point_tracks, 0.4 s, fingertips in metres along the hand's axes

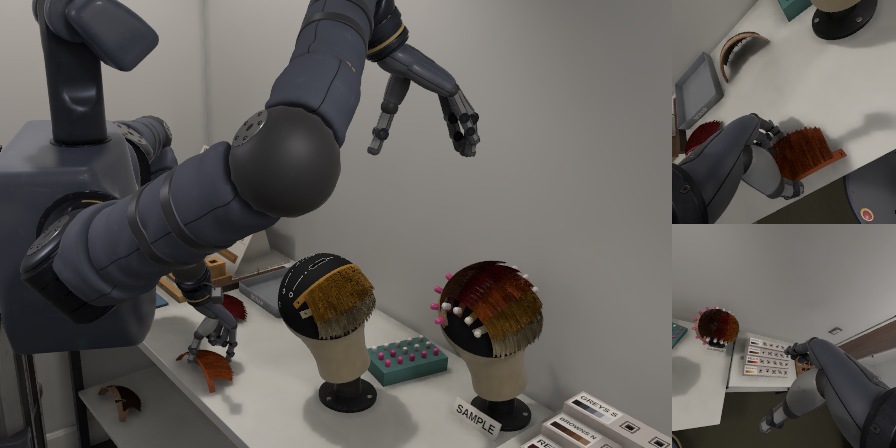R 108 -102 921, -3 93 36, 98 -4 20, 96, tips 15 -12 123, 21 106 124, 4 106 125, -13 107 122, -28 104 102. L -268 283 1510, -29 95 14, -73 -12 -67, 51, tips 15 -3 125, 15 -95 126, 6 -44 72, -10 -41 63, -21 -39 58. Base. Camera 849, 3 -93 -36
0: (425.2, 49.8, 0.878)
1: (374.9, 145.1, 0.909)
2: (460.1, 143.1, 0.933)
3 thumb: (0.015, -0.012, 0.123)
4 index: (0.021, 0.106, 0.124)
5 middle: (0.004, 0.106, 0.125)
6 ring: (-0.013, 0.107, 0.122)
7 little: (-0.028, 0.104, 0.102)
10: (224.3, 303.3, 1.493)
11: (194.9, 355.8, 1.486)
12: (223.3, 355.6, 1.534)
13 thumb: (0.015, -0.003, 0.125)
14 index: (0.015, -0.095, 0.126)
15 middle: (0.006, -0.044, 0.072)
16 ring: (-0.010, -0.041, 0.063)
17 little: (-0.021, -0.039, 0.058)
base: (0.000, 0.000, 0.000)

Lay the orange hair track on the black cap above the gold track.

0: (425.2, 49.8, 0.878)
1: (374.9, 145.1, 0.909)
2: (460.1, 143.1, 0.932)
10: (227.7, 283.6, 1.484)
11: (200.3, 335.2, 1.488)
12: (223.6, 336.2, 1.523)
13 thumb: (0.015, -0.013, 0.125)
14 index: (0.016, -0.083, 0.127)
15 middle: (0.006, -0.044, 0.067)
16 ring: (-0.010, -0.041, 0.059)
17 little: (-0.020, -0.040, 0.055)
